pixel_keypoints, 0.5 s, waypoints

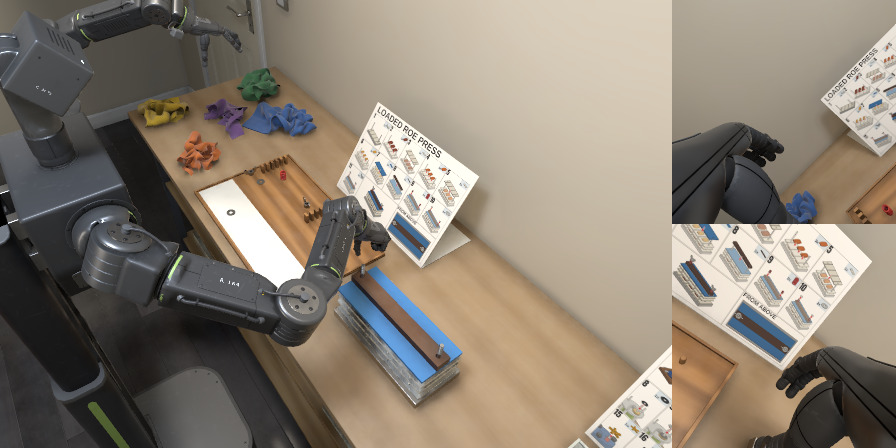R 83 63 1263, -7 69 72, 89 -28 35, 47, tips 13 9 105, 20 69 105, 5 69 105, -9 34 55, -18 32 50. L -301 -443 1320, 17 62 76, -86 47 -19, 81, tips 13 10 103, 18 -89 104, 3 -90 105, -11 -90 102, -24 -88 86. Base. Camera 1082, 0 -70 -71

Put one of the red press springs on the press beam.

R488473605477524602498517593t500500500i500501500m500501500r500500500l500501500 L369184500 B500500500
